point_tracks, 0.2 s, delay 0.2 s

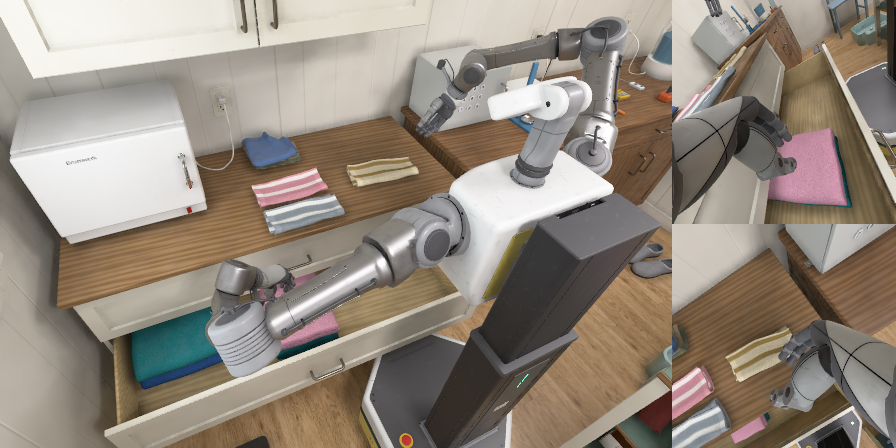R 282 -324 1319, -70 69 19, 27 1 96, 49, tips 13 18 134, 25 83 135, 7 83 135, -11 84 131. L -164 217 1200, 4 66 75, -71 55 -45, 26, tips 15 -29 134, 25 -72 136, 6 -72 135, -11 -73 132. Base. Camera 1375, 3 -71 -71
0: (446.4, 99.0, 1.296)
1: (418.6, 123.3, 1.286)
2: (420.1, 128.4, 1.352)
3: (0.013, 0.018, 0.134)
4: (0.025, 0.083, 0.135)
5: (0.007, 0.083, 0.135)
6: (-0.011, 0.084, 0.131)
10: (274.8, 272.0, 1.110)
11: (275.0, 299.1, 1.190)
12: (286.7, 289.5, 1.211)
13: (0.015, -0.029, 0.134)
14: (0.025, -0.072, 0.136)
15: (0.006, -0.072, 0.135)
16: (-0.011, -0.073, 0.132)
base: (0.000, 0.000, 0.000)

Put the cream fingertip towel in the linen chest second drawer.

0: (449.3, 111.7, 1.306)
1: (411.0, 117.3, 1.327)
2: (417.8, 134.3, 1.364)
4: (0.024, 0.083, 0.136)
10: (274.9, 271.9, 1.110)
11: (275.0, 299.1, 1.190)
12: (286.7, 289.5, 1.211)
14: (0.024, -0.072, 0.135)
